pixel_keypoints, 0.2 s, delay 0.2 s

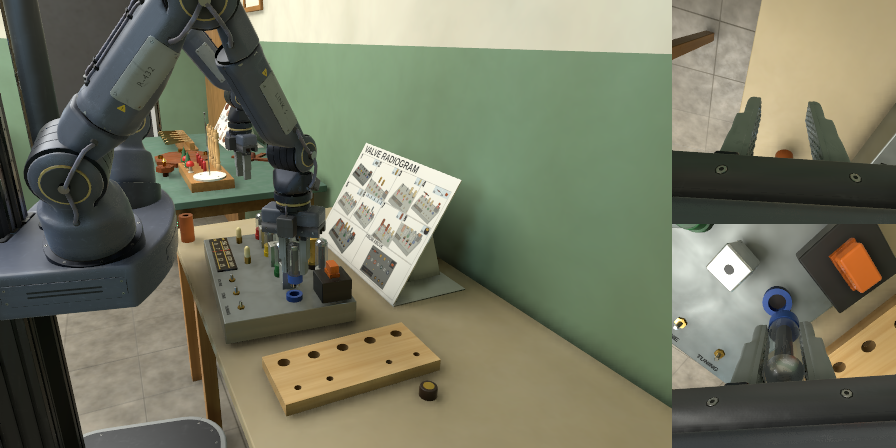R -79 82 946, 0 94 35, 96 10 -26, 26. L -272 -148 1449, 0 93 35, 58 29 -76, 39. Base. Camera 538, 1 -94 -35

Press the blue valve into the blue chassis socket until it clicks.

R456483518448567517466571519 L405363500
